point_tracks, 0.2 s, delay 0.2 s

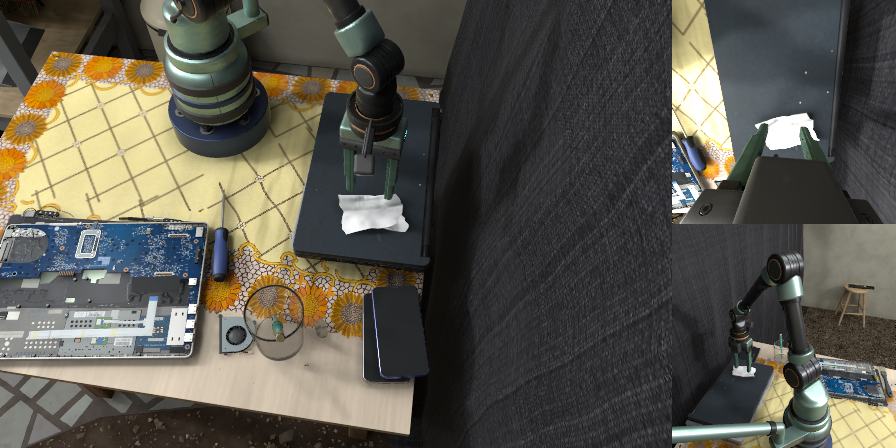R 50 -55 861, 1 53 85, 96 22 -16, 46. Camera 802, -2 -53 -85
0: (372.5, 131.0, 0.759)
1: (347.5, 180.7, 0.866)
2: (391.1, 190.3, 0.856)

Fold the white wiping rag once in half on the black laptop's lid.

0: (372.1, 130.9, 0.758)
1: (346.5, 183.2, 0.862)
2: (391.2, 187.8, 0.857)
